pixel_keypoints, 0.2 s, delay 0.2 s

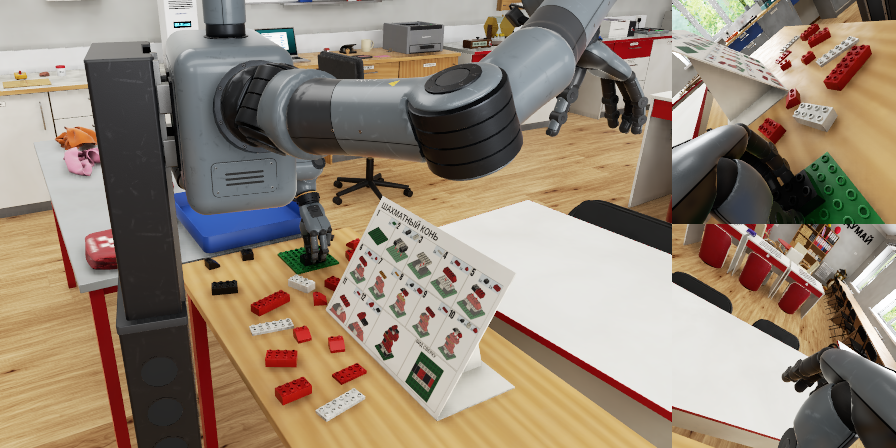R 380 -150 903, 0 91 41, 95 -12 27, 96, tips 17 -13 122, 29 106 123, 6 107 125, -18 107 121. L -62 83 1614, 0 92 39, -47 -35 81, 25, tips 17 -25 123, 25 -66 125, 6 -66 124, -13 -42 57. Base. Camera 760, 0 -91 -40

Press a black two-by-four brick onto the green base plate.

R762229503716356502780346502 L476491505474548501478555509t503470490i499516495m500515494r500501500 B500500500
